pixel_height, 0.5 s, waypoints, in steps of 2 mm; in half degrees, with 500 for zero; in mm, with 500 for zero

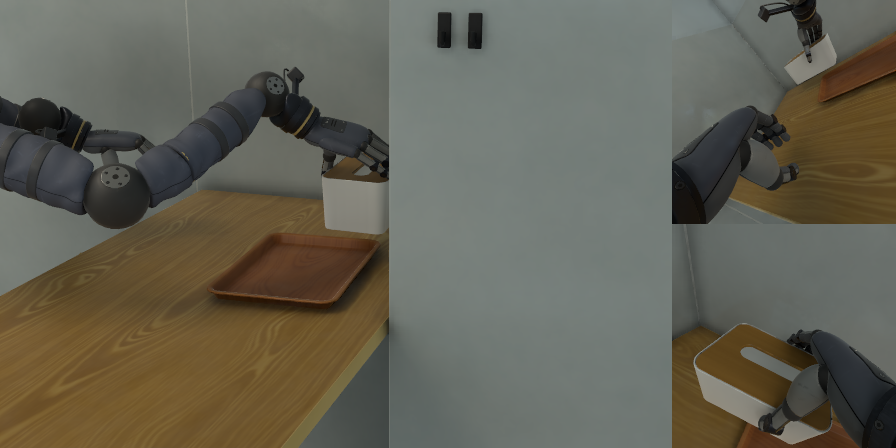R 40 407 1575, 28 91 29, 94 -20 -26, 96, tips 16 -14 121, 21 113 120, 4 110 123, -13 110 119, -28 109 99. L -353 447 1692, 43 90 5, -89 44 -12, 34, tips 15 -22 124, 21 -71 125, 4 -71 125, -13 -72 122, -28 -73 110. Camera 1291, 0 30 96, 100 2 0

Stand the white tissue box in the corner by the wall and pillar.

R381164439500493500499t495513503i500482505m502488501r501493502l500495503 L146185422t500500500i500500500m500500500r500500500l500500500
